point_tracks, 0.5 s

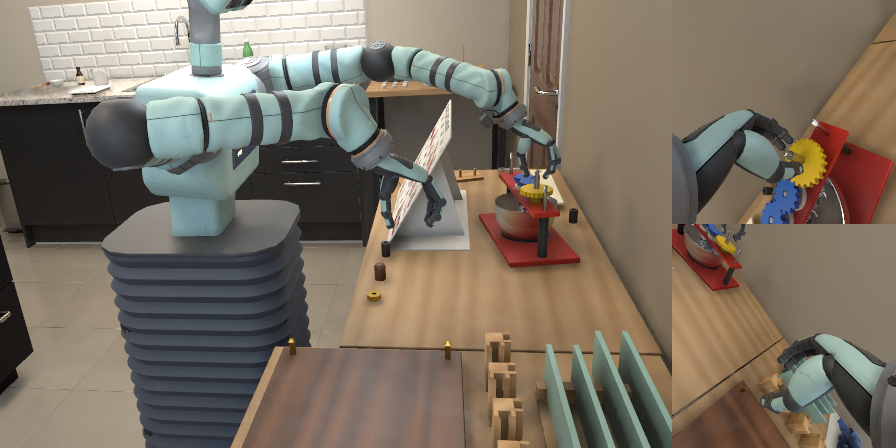R 112 -7 963, 7 93 37, 100 -9 3, 46, tips 12 10 105, 20 68 106, 5 69 105. L 423 -109 1344, 7 93 36, -94 -6 35, 27, tips 13 -20 105, 20 -58 105, 5 -60 105. Base. Camera 605, -7 -93 -36
0: (406.5, 141.5, 0.919)
1: (387.3, 220.6, 0.962)
2: (430.6, 216.7, 0.964)
3: (0.012, 0.010, 0.105)
4: (0.020, 0.068, 0.106)
5: (0.005, 0.069, 0.105)
10: (537.6, 115.2, 1.301)
11: (523.8, 171.2, 1.352)
12: (546.9, 171.9, 1.336)
13: (0.013, -0.020, 0.105)
14: (0.020, -0.058, 0.105)
15: (0.005, -0.060, 0.105)
base: (0.000, 0.000, 0.000)

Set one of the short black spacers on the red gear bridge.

0: (406.3, 141.5, 0.919)
1: (387.0, 220.7, 0.962)
2: (430.5, 216.7, 0.964)
4: (0.020, 0.069, 0.106)
5: (0.005, 0.068, 0.105)
10: (503.1, 97.5, 1.275)
11: (488.1, 155.0, 1.329)
12: (516.5, 156.0, 1.306)
13: (0.013, -0.014, 0.105)
14: (0.020, -0.065, 0.105)
15: (0.006, -0.065, 0.105)
